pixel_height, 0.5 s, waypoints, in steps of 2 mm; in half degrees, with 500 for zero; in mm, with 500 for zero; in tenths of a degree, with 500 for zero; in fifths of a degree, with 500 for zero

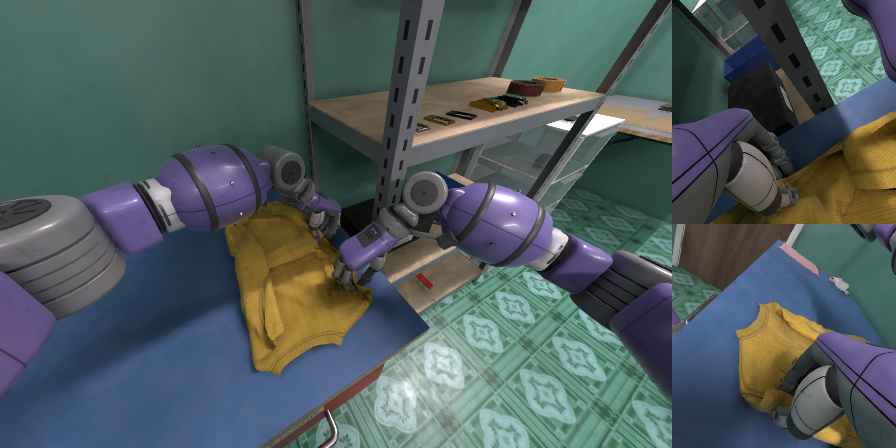R 43 397 265, -6 100 -3, -94 -7 -32, 5, tips 16 39 122, 20 58 124, 4 61 124, -13 58 122. L -34 396 405, -12 99 -7, -79 -14 -60, 13, tips 15 -33 124, 21 -62 125, 4 -62 125, -12 -62 122. Base. Head -14 41. Camera 1192, 0 66 75, 100 0 0

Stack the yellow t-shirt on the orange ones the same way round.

R355284397500500500495t504528486i499483493m500490497r500498500 L322235398500500500487t503471487i499516494m501510496r500506500 E500500
